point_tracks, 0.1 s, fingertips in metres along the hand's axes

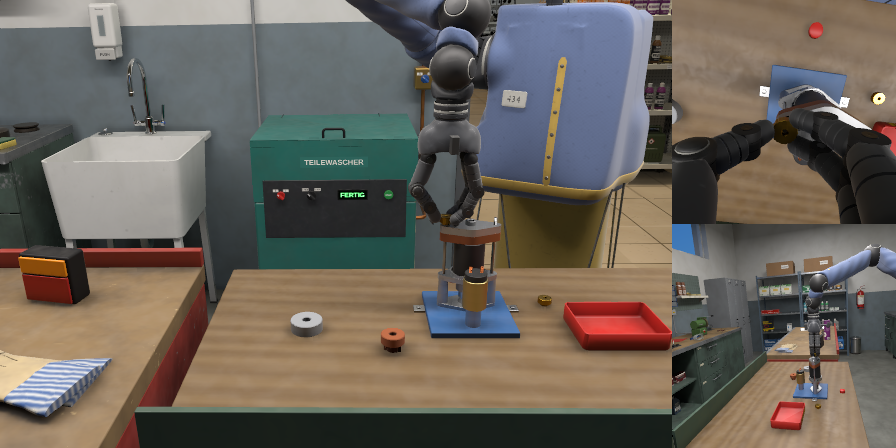R 205 -21 1136, 2 94 34, 100 -3 3, 13, tips 0 -21 176, 15 14 177, -15 15 177. Base. Camera 578, -2 -94 -34
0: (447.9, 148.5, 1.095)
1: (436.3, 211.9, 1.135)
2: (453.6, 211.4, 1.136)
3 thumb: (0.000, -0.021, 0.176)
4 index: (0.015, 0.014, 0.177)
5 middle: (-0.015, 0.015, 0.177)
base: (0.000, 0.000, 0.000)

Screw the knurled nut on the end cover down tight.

0: (448.6, 147.5, 1.094)
1: (440.3, 210.1, 1.139)
2: (450.9, 211.3, 1.131)
3 thumb: (0.000, 0.002, 0.166)
4 index: (0.015, -0.001, 0.171)
5 middle: (-0.015, -0.002, 0.170)
base: (0.000, 0.000, 0.001)
